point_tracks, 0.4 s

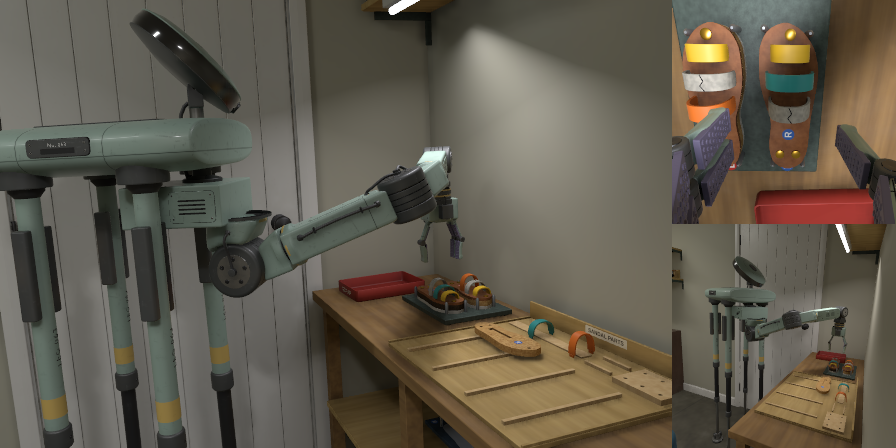R 272 80 1469, 6 99 15, -95 10 -30, 80. Base. Camera 1259, -6 -99 -15
0: (438.0, 208.1, 1.451)
1: (456.4, 251.6, 1.484)
2: (422.1, 256.1, 1.454)
base: (0.000, 0.000, 0.000)

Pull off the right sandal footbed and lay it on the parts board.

0: (444.3, 235.9, 1.426)
1: (462.8, 279.5, 1.459)
2: (428.1, 284.7, 1.429)
